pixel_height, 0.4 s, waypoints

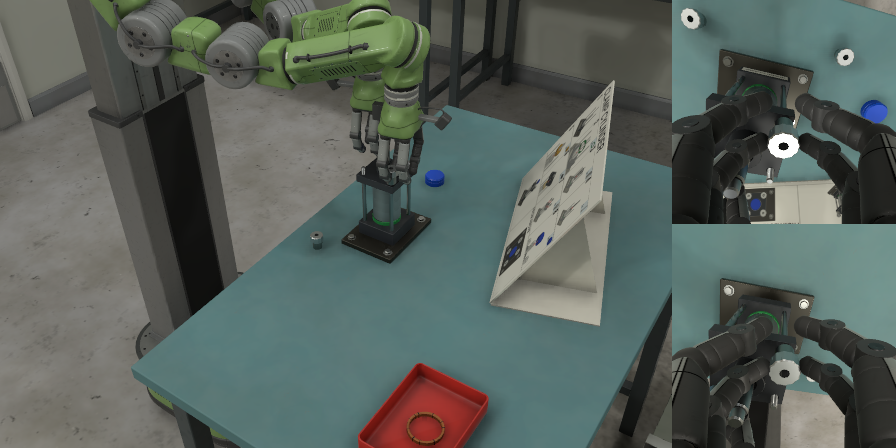R 82 747 1129, 0 100 0, -41 0 -91, 15, tips 19 -16 146, 18 16 147, -18 19 147, -18 -19 147. L 36 747 1233, 1 100 0, 41 0 91, 16, tips 18 16 146, 18 -17 147, -18 -19 147, -18 19 148. Base. Camera 935, -3 61 79, 100 5 0

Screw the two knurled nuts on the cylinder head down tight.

R397172188499559500485t500516491i500477488m500471485r500528485 L376141187500559500484t500487494i500521491m500521491r500477490 B500500500
